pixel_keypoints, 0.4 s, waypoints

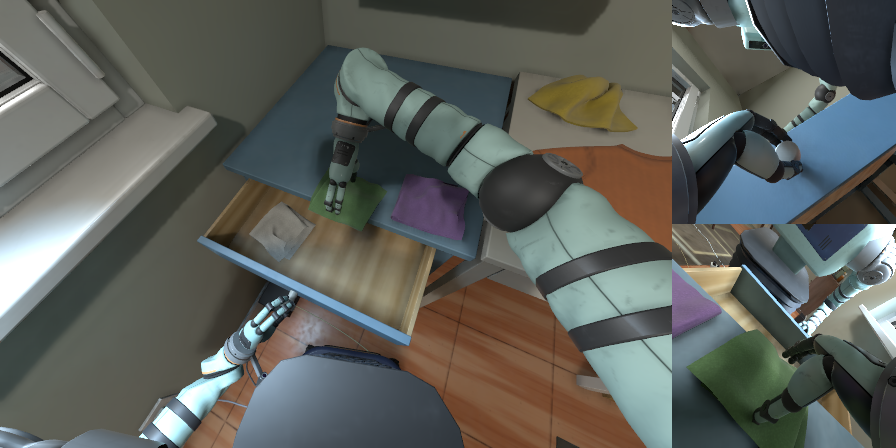R 18 -65 480, 5 47 88, -44 80 -40, 76, tips 12 -5 104, 18 84 105, 3 84 105. L -100 172 466, 75 -54 39, -4 54 84, 27, tips 13 -22 104, 18 -60 105, 3 -63 105. Base. Head 9 41. Camera 1149, -6 -46 -89

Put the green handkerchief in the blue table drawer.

R504392489515432489497480493t501504501i500500500m500499500 L397686501451623489449619516t498480493i498515495m500507498 B500500500
